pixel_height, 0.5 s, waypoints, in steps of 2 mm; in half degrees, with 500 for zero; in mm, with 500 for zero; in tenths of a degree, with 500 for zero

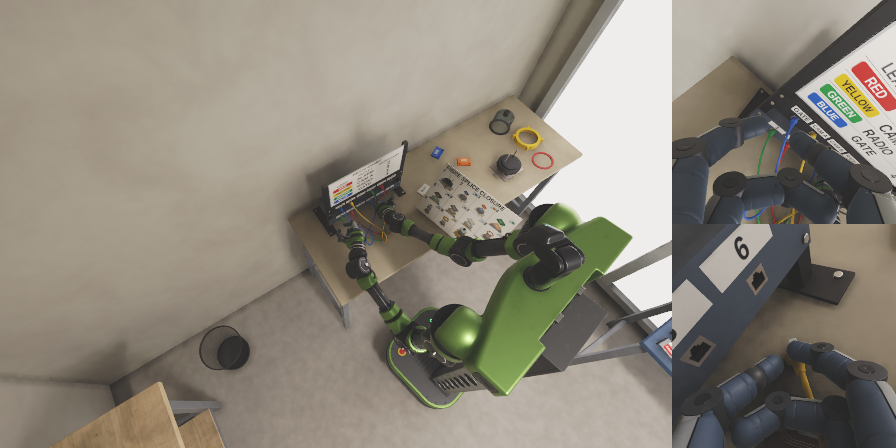R 190 1681 960, 15 66 74, 91 19 -36, 0, tips 0 -9 145, 12 11 146, -12 -22 98. L -28 1401 678, -40 55 74, 51 -53 67, 0, tips 0 13 146, 12 -21 146, -12 22 97. Base. Camera 2552, -4 89 45, 100 5 0

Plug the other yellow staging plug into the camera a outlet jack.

R388202432499516496500t500500500i500513502m500500499 L343227575t500500500i500499500m500500500 B500500500
